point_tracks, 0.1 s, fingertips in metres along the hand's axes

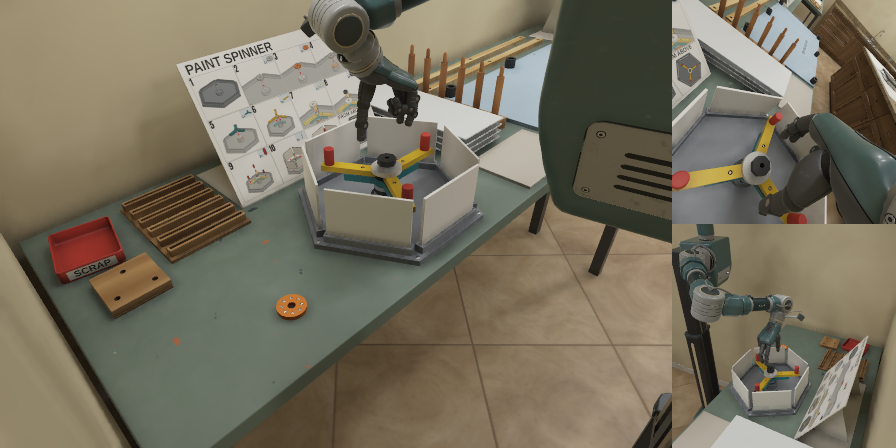R 86 -176 830, 4 80 59, 80 -38 46, 85, tips 15 -4 124, 24 93 125, 6 98 125, -10 40 66, -22 39 59. Base. Camera 529, -5 -80 -60
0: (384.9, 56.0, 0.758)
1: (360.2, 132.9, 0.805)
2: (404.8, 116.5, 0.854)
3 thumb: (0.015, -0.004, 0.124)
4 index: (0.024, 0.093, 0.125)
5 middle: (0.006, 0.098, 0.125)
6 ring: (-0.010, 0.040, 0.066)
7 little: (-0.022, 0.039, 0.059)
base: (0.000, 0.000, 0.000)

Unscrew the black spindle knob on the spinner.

0: (386.2, 67.9, 0.777)
1: (366.5, 140.7, 0.828)
2: (401.5, 127.4, 0.867)
3 thumb: (0.015, 0.007, 0.124)
4 index: (0.024, 0.081, 0.125)
5 middle: (0.006, 0.086, 0.125)
7 little: (-0.021, 0.039, 0.059)
